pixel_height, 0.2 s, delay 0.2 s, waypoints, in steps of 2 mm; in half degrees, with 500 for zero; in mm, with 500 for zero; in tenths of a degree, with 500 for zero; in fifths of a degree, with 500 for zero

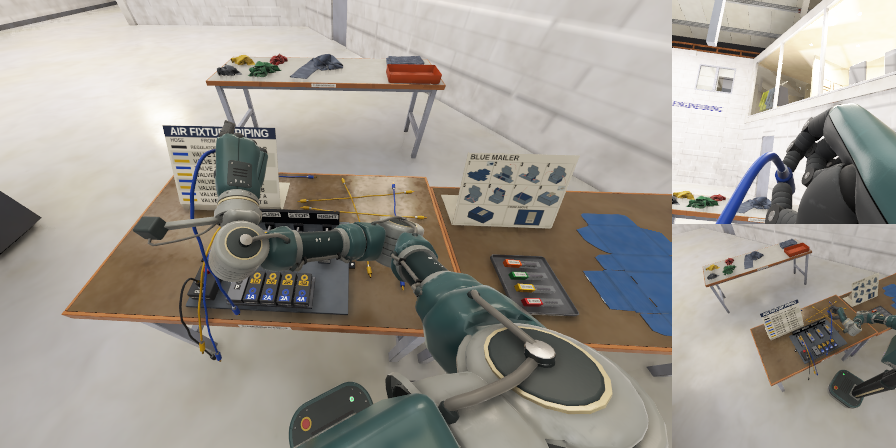R -204 237 378, -42 33 85, 27 -85 46, 2, tips 17 35 106, 18 59 108, 6 44 67, -10 40 60, -19 36 57. Base. Head -23 50. Camera 1562, 0 77 63, 100 0 0

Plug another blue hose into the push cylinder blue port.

R227148662500500500499t503523484i505477484m500500500r500500500l500501500 B500499500 E500499
